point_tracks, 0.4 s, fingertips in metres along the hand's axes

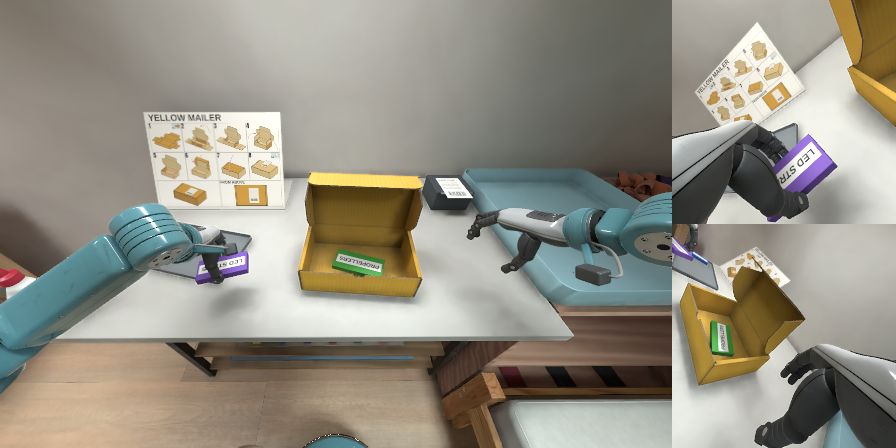R 319 54 463, -8 62 78, -42 -73 53, 71, tips 15 4 124, 21 90 125, 4 90 125. L -260 92 506, 0 74 67, 28 64 -71, 51, tips 15 -13 124, 21 -79 125, 4 -79 125. Base. Head 0 42. Camera 1428, 0 -74 -67
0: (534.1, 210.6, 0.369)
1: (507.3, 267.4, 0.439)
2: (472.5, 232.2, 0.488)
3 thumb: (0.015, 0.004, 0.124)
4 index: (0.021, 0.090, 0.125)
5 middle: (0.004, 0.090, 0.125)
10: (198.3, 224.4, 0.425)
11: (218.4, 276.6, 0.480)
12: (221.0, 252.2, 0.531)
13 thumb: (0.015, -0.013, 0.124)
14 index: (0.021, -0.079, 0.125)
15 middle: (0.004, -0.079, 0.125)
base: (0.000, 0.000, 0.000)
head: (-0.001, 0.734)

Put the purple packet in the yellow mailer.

0: (534.2, 210.6, 0.369)
1: (507.5, 267.5, 0.439)
2: (472.5, 232.1, 0.488)
10: (244.5, 234.0, 0.401)
11: (254.9, 285.7, 0.459)
12: (263.1, 263.7, 0.501)
13 thumb: (0.016, -0.023, 0.123)
14 index: (0.021, -0.072, 0.124)
15 middle: (0.004, -0.076, 0.124)
head: (0.001, 0.735)
